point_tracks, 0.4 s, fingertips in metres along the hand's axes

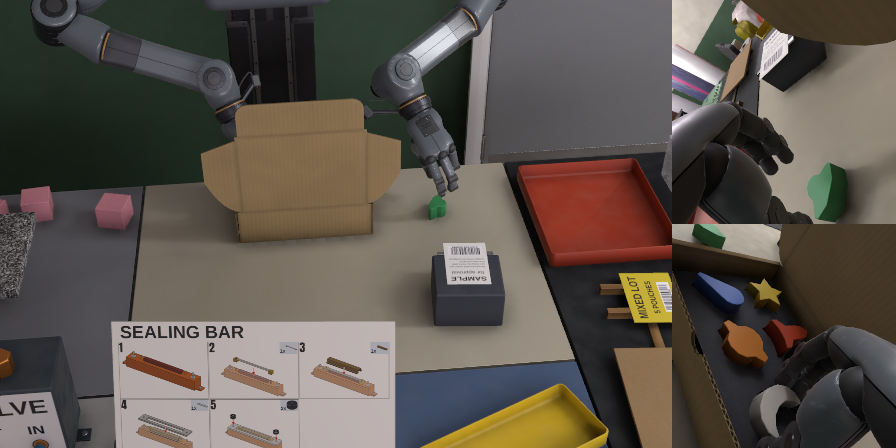R -146 -92 2057, 4 78 63, 65 46 -61, 46, tips 16 16 123, 26 78 124, 6 78 124, -13 42 57. L 201 -87 2022, 28 73 62, -38 -51 77, 48, tips 17 -15 124, 26 -79 125, 6 -79 124, -13 -40 67. Base. Camera 1256, -2 -79 -61
0: (257.2, 127.3, 1.982)
1: (252.6, 170.3, 2.077)
2: (272.5, 184.5, 2.037)
3 thumb: (0.016, 0.016, 0.123)
4 index: (0.026, 0.078, 0.124)
5 middle: (0.006, 0.078, 0.124)
6 ring: (-0.013, 0.042, 0.057)
10: (422.9, 130.8, 1.947)
11: (429.0, 170.6, 2.048)
12: (444.8, 187.1, 1.996)
13 thumb: (0.017, -0.015, 0.124)
14 index: (0.026, -0.079, 0.125)
15 middle: (0.006, -0.079, 0.124)
16 ring: (-0.013, -0.040, 0.067)
base: (0.000, 0.000, 0.000)

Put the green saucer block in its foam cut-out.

0: (247.8, 111.4, 1.956)
1: (243.4, 154.8, 2.054)
2: (264.0, 170.7, 2.008)
3 thumb: (0.016, 0.013, 0.123)
4 index: (0.026, 0.081, 0.124)
5 middle: (0.006, 0.081, 0.124)
6 ring: (-0.013, 0.041, 0.062)
10: (422.1, 134.9, 1.954)
11: (428.9, 174.5, 2.054)
12: (444.8, 190.8, 2.001)
13 thumb: (0.017, -0.014, 0.124)
14 index: (0.027, -0.079, 0.125)
